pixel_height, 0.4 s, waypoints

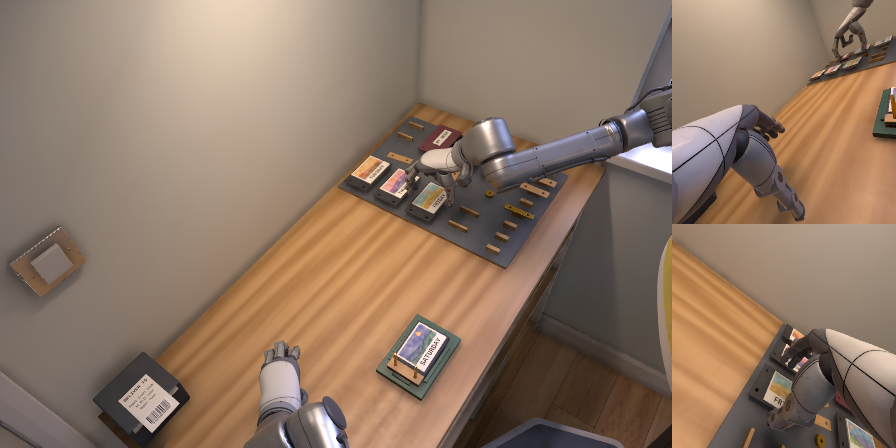R 144 877 845, -2 100 1, -79 -2 61, 75, tips 11 5 134, 26 97 135, 7 97 135, -10 44 71. L -144 889 401, 6 94 33, 24 31 -92, 104, tips 9 10 133, 25 -112 135, 6 -113 135, -11 -113 131. Base. Camera 956, -6 75 66, 100 9 0

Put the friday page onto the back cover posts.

R431186066501500500501t500500500i500500500m500501500r500500500 L298384067
